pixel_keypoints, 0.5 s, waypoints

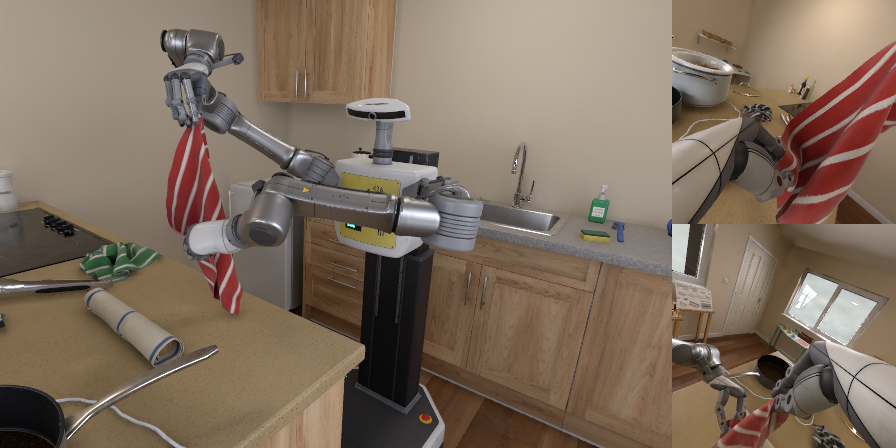R -314 -229 875, 8 100 0, -26 2 -97, 0, tips 17 42 136, 26 56 136, 7 55 136, -11 51 131. L -281 45 875, -27 29 92, 95 -6 30, 0, tips 18 -46 132, 25 -60 135, 7 -59 134, -11 -56 132. Base. Camera 1400, 4 -96 -28

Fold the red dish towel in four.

R337278517350359521340357515t502519494i497489496m499494497r500501500 L386473470385512464374513461t500493497i499506498m500501500r500499500 B500500500
